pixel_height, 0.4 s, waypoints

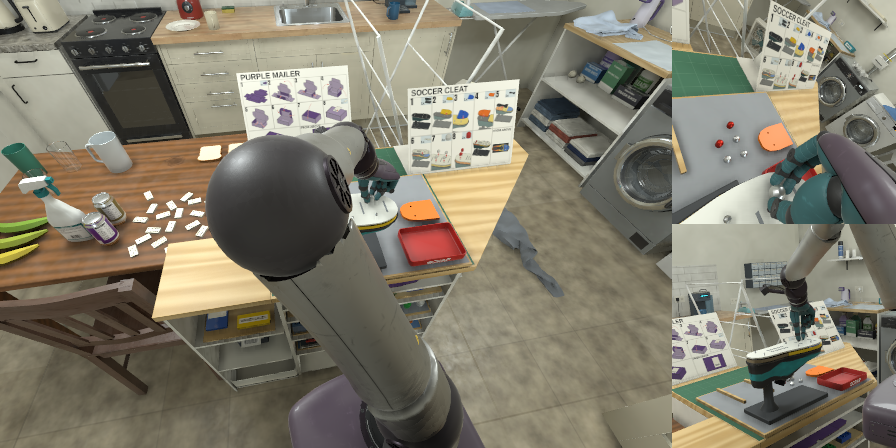R 89 524 546, -1 100 -1, 73 1 68, 9, tips 16 33 125, 24 58 126, 6 57 126, -9 41 58, -21 41 52. Base. Camera 754, 0 76 65, 100 0 0

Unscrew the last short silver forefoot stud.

R370195229501423500491t499512496i499494498m500495498r499501499l500500500 B500500500
